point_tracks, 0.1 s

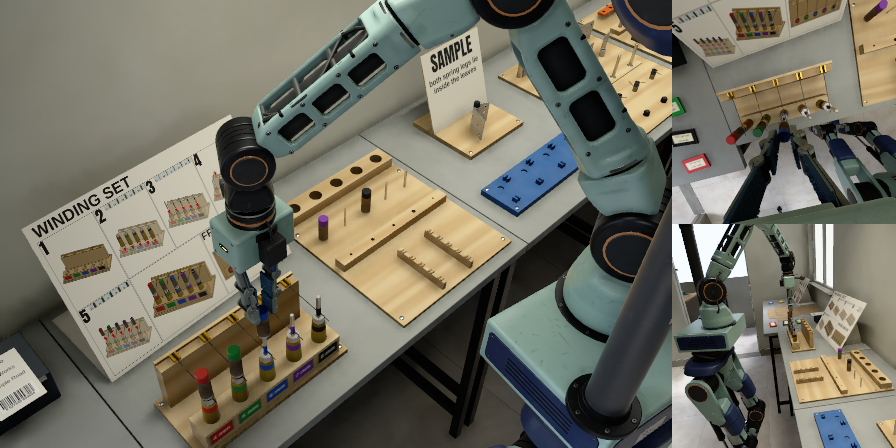R -110 117 1058, -1 72 70, 73 -47 49, 19. Base. Camera 1049, 1 -72 -70
0: (253.8, 246.3, 0.975)
1: (249.0, 310.7, 1.048)
2: (270.0, 296.6, 1.068)
base: (0.000, 0.000, 0.000)

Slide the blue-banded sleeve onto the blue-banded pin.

0: (254.3, 250.0, 0.980)
1: (254.6, 310.4, 1.059)
2: (265.3, 303.2, 1.068)
